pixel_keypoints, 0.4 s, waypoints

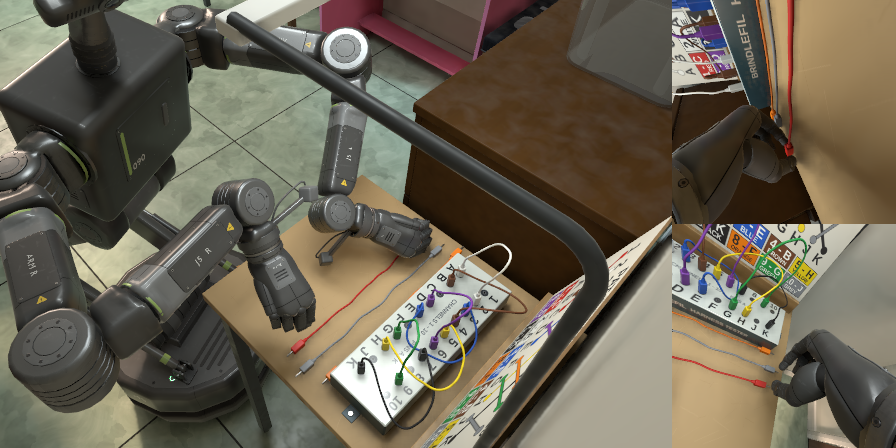R -64 151 888, 0 62 79, 56 65 -51, 8, tips 15 30 124, 15 63 126, 7 44 74, -10 40 66, -21 39 60. L 169 20 1113, 54 -18 82, -73 -58 36, 8, tips 16 -31 124, 16 -64 125, 6 -44 74, -10 -40 66, -22 -39 60. Base. Camera 900, 0 -62 -79

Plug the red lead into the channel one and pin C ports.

R456576499455624501466646498t500499500i500500500m500500500r500500500l500500500 L553533501575509501583518503t500500500i499501500m500500500r500500500l500500500 B500500500
